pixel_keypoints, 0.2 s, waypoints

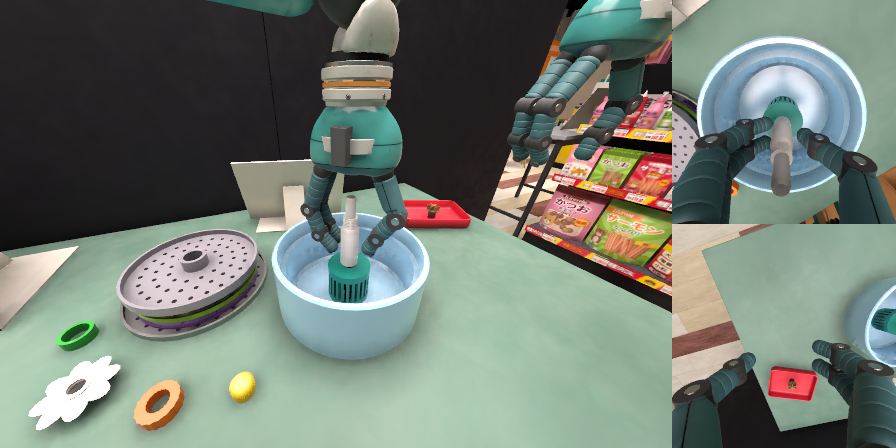R 268 -90 267, 0 86 50, -98 9 -16, 62, tips 0 -40 146, 12 39 147, -12 39 147. L 19 19 275, 1 87 50, 92 19 -34, 27, tips 0 23 145, 12 -21 146, -12 -21 146. Base. Head -11 30. Camera 251, 0 -87 -50

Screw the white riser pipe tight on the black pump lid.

R787186500750384501691388499t500500500i500500500m500501500 L517368503532520538495523469t500500500i500500500m500500500 B500500500 E501500
